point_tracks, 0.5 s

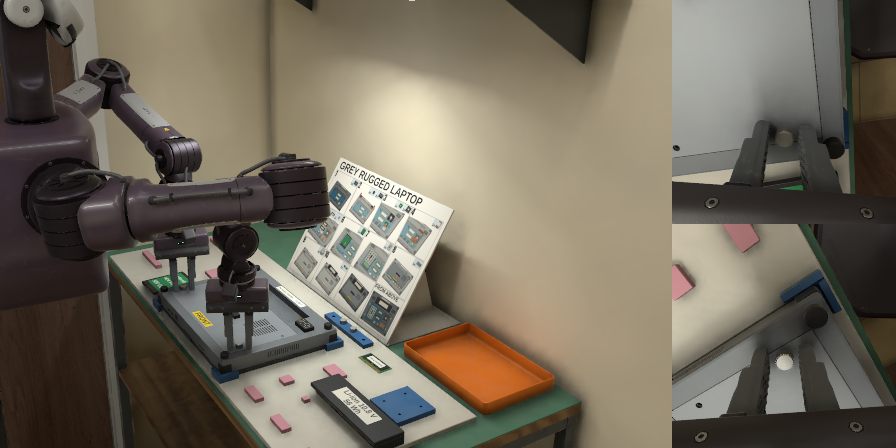R -179 219 1437, -1 93 36, -100 1 -6, 23. L -326 130 1659, -2 93 36, -95 10 -29, 23. Base. Camera 1564, 1 -93 -36
0: (236.3, 282.6, 1.394)
1: (250.1, 340.9, 1.439)
2: (227.0, 341.4, 1.436)
10: (179.4, 231.6, 1.616)
11: (172.4, 284.9, 1.653)
12: (192.5, 282.5, 1.665)
base: (0.000, 0.000, 0.000)

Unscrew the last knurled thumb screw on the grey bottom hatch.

0: (236.3, 282.3, 1.394)
1: (241.7, 342.9, 1.431)
2: (235.1, 338.9, 1.444)
10: (179.4, 231.4, 1.616)
11: (178.6, 282.2, 1.665)
12: (186.6, 284.8, 1.654)
